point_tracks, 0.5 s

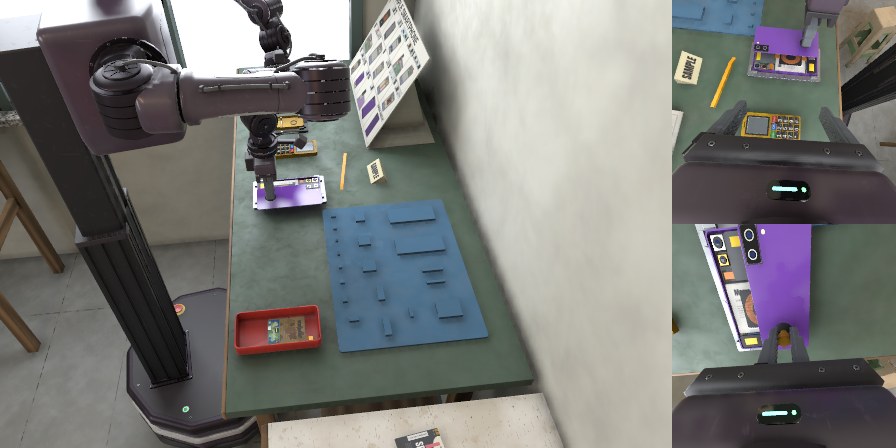R -161 -80 1323, 3 71 70, 11 69 -71, 16. L -139 -271 1418, 9 99 7, -99 9 -5, 105. Base. Camera 947, -2 -69 -72
0: (262.9, 150.2, 1.239)
1: (268.8, 185.2, 1.336)
2: (269.1, 194.9, 1.310)
10: (277.3, 72.6, 1.410)
11: (257.8, 121.1, 1.415)
12: (305.6, 117.2, 1.422)
base: (0.000, 0.000, 0.000)

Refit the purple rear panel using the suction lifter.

0: (263.1, 146.8, 1.250)
1: (269.0, 183.9, 1.341)
2: (269.2, 189.1, 1.327)
10: (277.5, 72.6, 1.409)
11: (257.9, 121.2, 1.415)
12: (305.8, 117.3, 1.421)
